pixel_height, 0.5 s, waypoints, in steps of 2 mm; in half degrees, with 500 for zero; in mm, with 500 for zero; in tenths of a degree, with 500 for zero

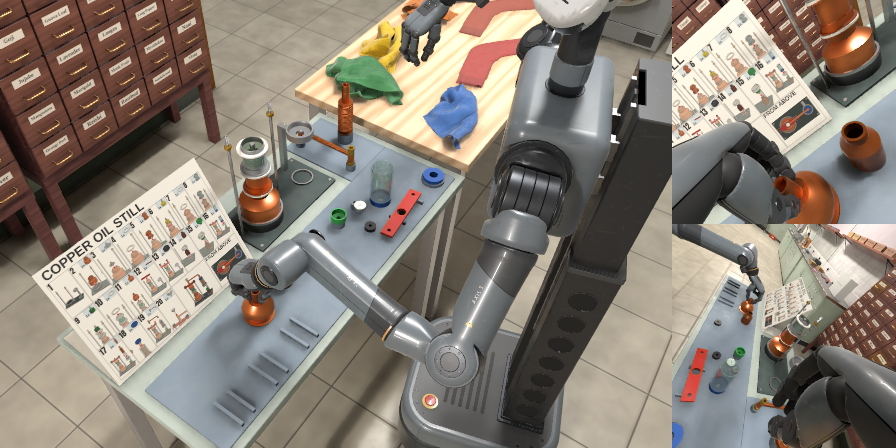R 201 837 1292, 0 100 0, -87 0 -49, 9, tips 17 34 123, 25 60 124, 6 59 125, -13 40 67. L -176 1095 781, 0 100 0, 81 0 -58, 13, tips 16 -31 124, 25 -61 125, 6 -58 124, -13 -40 63. Base. Camera 1956, 0 74 67, 100 0 0

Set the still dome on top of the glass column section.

R419056560500500500499t500499500i500501500m500500500r500500499 L254289438500500500488t502484495i499510497m500505498r500499495 B500500500
